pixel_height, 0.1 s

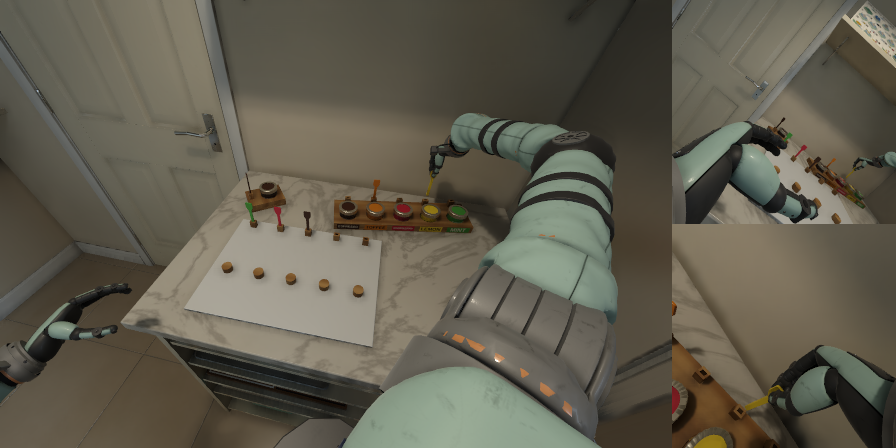R 314 436 711, 0 100 0, -2 0 100, 0, tips 14 34 104, 17 46 105, 4 44 103. L -368 439 245, 95 3 30, 30 0 -95, 68, tips 13 1 104, 18 -80 106, 3 -80 105. Base. Head -48 41. Camera 587, 2 68 73, 100 -3 0

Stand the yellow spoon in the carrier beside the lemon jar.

R432174144500491500500t502513495i500492497m500496498 L115307148500500500501t500500500i500500500m500500500 B500500500
